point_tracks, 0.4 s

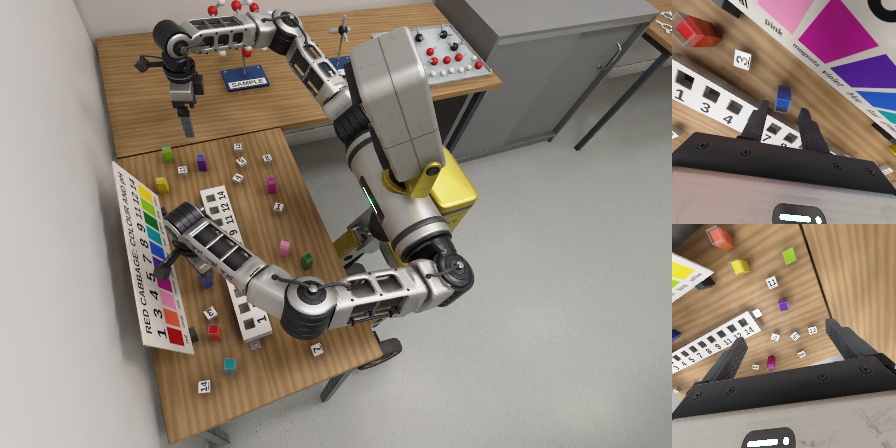R -370 -276 994, -13 53 84, -14 -85 51, 110. L -313 106 914, -13 52 84, -70 -65 29, 42. Base. Camera 950, 13 -52 -84
0: (180.2, 74.6, 0.893)
1: (188.4, 133.1, 0.961)
2: (191.0, 97.1, 1.027)
10: (192.2, 243.5, 0.813)
11: (193.4, 259.2, 0.923)
12: (209.2, 277.2, 0.905)
base: (0.000, 0.000, 0.000)

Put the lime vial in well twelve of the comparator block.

0: (165.8, 89.9, 0.942)
1: (176.6, 136.5, 1.024)
2: (176.2, 117.0, 1.060)
10: (194.8, 252.7, 0.840)
11: (198.6, 270.3, 0.947)
12: (208.1, 281.0, 0.936)
